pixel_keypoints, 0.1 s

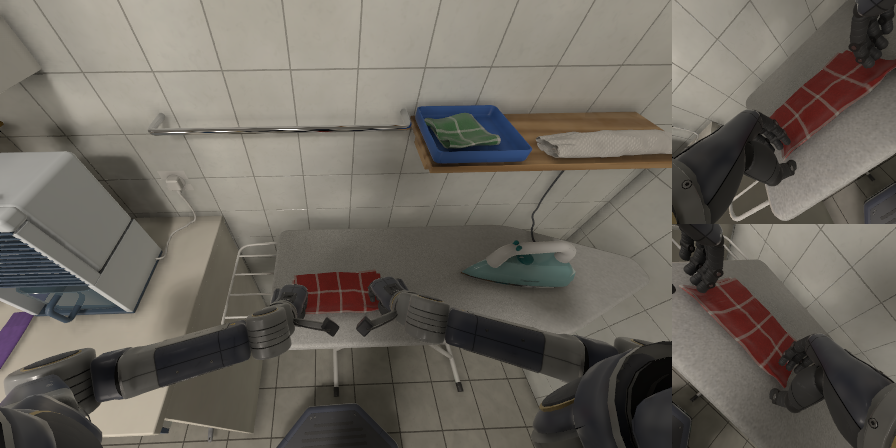R 110 214 687, 0 64 77, -28 -74 61, 39, tips 15 20 125, 21 74 125, 4 74 126, -13 74 121, -27 76 109. L -90 227 679, 0 64 77, -7 76 -64, 24, tips 15 -27 124, 21 -67 125, 4 -67 126, -13 -67 121, -28 -69 109. Base. Camera 1586, 0 -64 -77

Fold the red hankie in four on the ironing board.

R548586487547638486537602492t500500500i500500500m500500500r500500500l500500500 L455597481459646480463615488t500500500i500499500m500500500r500500500l500500500 B500500500
